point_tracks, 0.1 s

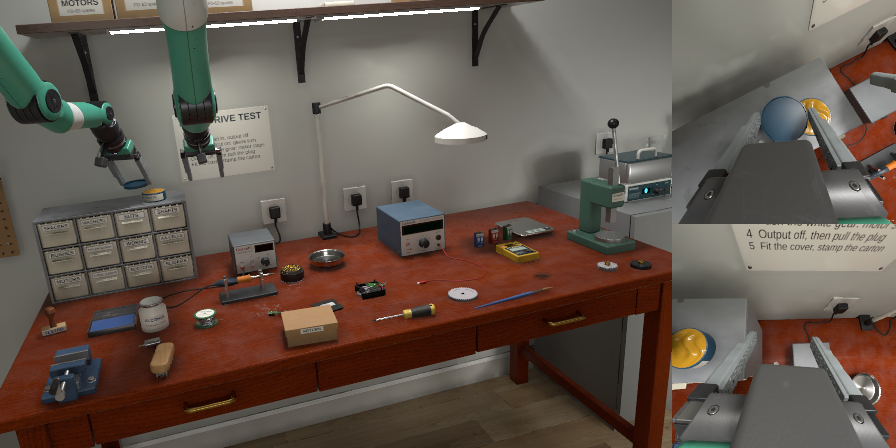R -380 -145 1634, -4 59 81, 98 -13 14, 80. L -574 -124 1598, 12 63 76, 99 -4 -12, 69. Base. Camera 601, -8 -95 -29
0: (198.6, 144.7, 1.537)
1: (187.6, 175.3, 1.627)
2: (222.2, 171.5, 1.641)
10: (116.8, 148.8, 1.506)
11: (149.2, 178.8, 1.593)
12: (119.5, 180.4, 1.603)
base: (0.000, 0.000, 0.000)

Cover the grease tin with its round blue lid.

0: (207.0, 142.7, 1.546)
1: (197.3, 173.3, 1.639)
2: (231.5, 169.8, 1.647)
10: (129.0, 148.5, 1.506)
11: (161.5, 178.7, 1.589)
12: (133.7, 179.8, 1.606)
